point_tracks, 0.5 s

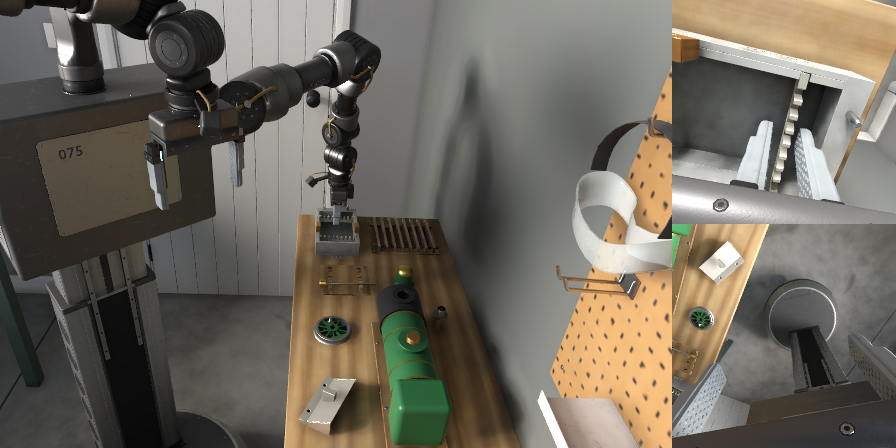R -199 -53 774, -6 84 53, -76 31 -57, 110. L 2 -18 1601, -5 85 53, -3 -53 85, 22. Base. Camera 875, 6 -84 -53
0: (192.7, 109.1, 0.710)
1: (237.8, 175.8, 0.812)
2: (157.8, 199.9, 0.737)
10: (337.8, 182.2, 1.537)
11: (335.4, 213.6, 1.619)
12: (335.8, 220.7, 1.584)
base: (0.000, 0.000, 0.000)

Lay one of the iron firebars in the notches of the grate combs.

0: (192.3, 109.2, 0.710)
1: (237.5, 175.8, 0.811)
2: (157.4, 200.0, 0.737)
10: (341.1, 172.7, 1.522)
11: (338.8, 205.7, 1.599)
12: (338.7, 211.2, 1.571)
